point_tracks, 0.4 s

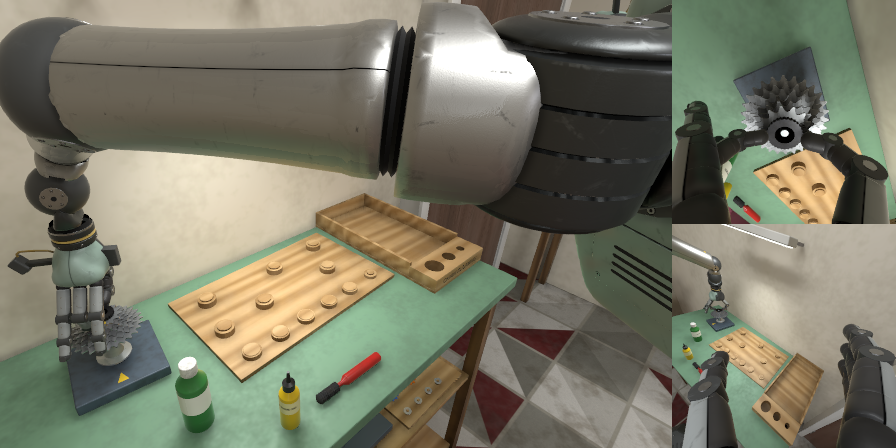R 350 -299 691, -93 9 37, 20 -72 66, 126, tips 0 -75 145, 23 74 147, 0 74 147, -23 74 147. L -404 155 674, -3 88 48, -18 -47 86, 33, tips 0 27 129, 23 -89 140, 0 -24 130, -23 -79 145. Base. Camera 603, 2 -87 -49
0: (614.9, 35.4, 0.647)
1: (540.2, 72.9, 0.643)
2: (528.5, 36.5, 0.740)
3: (0.000, -0.075, 0.145)
4: (0.023, 0.074, 0.147)
5: (0.000, 0.074, 0.147)
6: (-0.023, 0.074, 0.147)
10: (80.0, 254.5, 0.617)
11: (104.8, 303.3, 0.697)
12: (94.5, 324.0, 0.651)
13: (0.000, 0.027, 0.129)
14: (0.023, -0.089, 0.140)
15: (0.000, -0.024, 0.130)
16: (-0.023, -0.079, 0.145)
base: (0.000, 0.000, 0.000)

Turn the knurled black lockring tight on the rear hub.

0: (614.8, 35.3, 0.647)
1: (540.1, 72.7, 0.643)
2: (528.4, 36.3, 0.740)
10: (79.9, 255.2, 0.617)
11: (108.0, 306.9, 0.690)
12: (90.7, 321.3, 0.658)
13: (0.000, 0.018, 0.125)
15: (0.000, -0.012, 0.126)
16: (-0.023, -0.078, 0.145)
